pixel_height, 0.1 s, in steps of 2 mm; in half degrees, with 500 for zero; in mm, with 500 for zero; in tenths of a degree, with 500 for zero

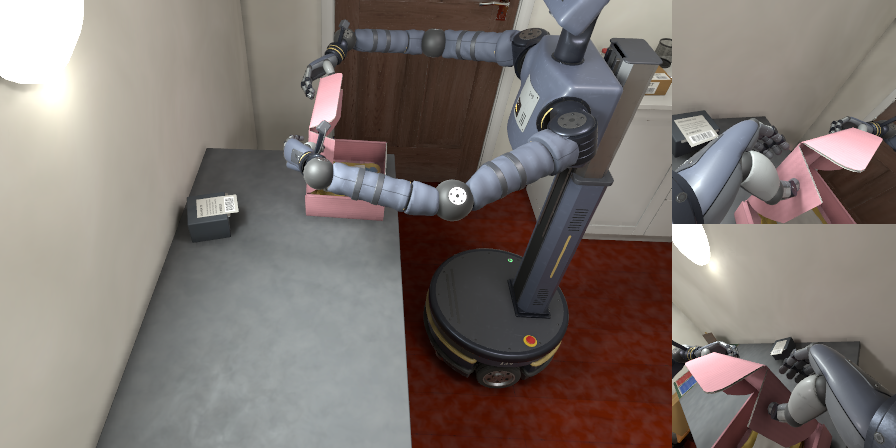R -36 820 1406, 16 43 -89, -98 -3 -19, 44, tips 14 17 125, 21 76 125, 4 76 125, -13 76 122, -27 79 109. L -62 821 1135, 33 43 84, 93 2 -37, 45, tips 14 -16 124, 21 -76 126, 4 -76 125, -13 -77 122, -28 -78 110. Base. Camera 1879, 1 70 71, 100 -1 0

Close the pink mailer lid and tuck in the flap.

R321090529500500500499t501501500i500499500m500499500r500499500l500500500 L309142529500500500498t503498500i500501500m500500500r500500500l500500500 B500500500
